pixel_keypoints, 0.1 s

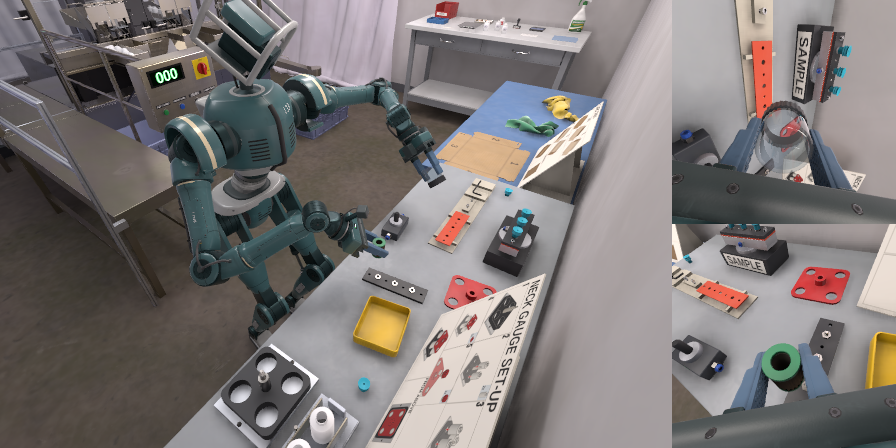R 121 62 911, 81 39 44, 10 66 -75, 33. L 300 -156 1069, 50 86 -1, 40 -24 -89, 51. Base. Camera 754, 0 -76 -65

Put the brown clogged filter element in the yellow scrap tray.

R500525463537546453539564461 L575375500601419504588429496 B500500500
